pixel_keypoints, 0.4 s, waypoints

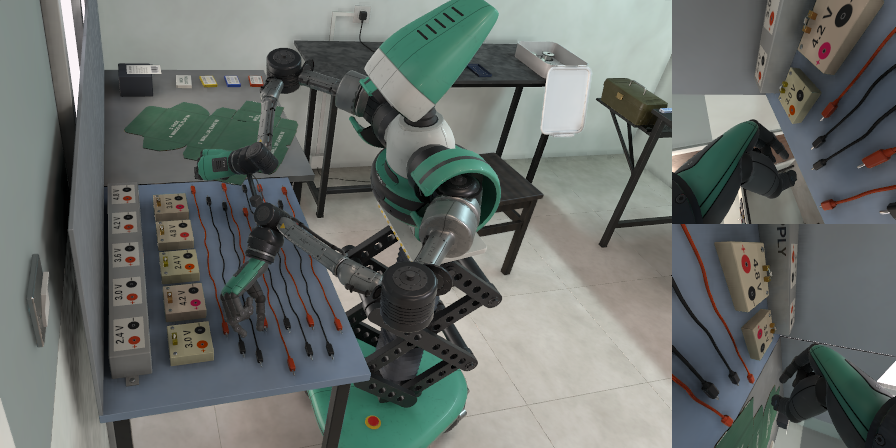R -333 -129 1612, -31 2 95, -95 8 -31, 9, tips 15 29 125, 15 63 125, 6 44 74, -10 40 66, -21 39 60. L -169 206 1220, 28 96 6, 90 -29 32, 9, tips 15 -29 125, 15 -63 125, 6 -43 75, -10 -40 66, -21 -39 59. Base. Camera 972, 12 -81 -58

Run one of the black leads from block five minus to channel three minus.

R379419500381425501367426499t500501499i500501500m500500500r500500500l500500500 L398553543412637513395640512t500500499i500499500m500500499r500500500l500500500
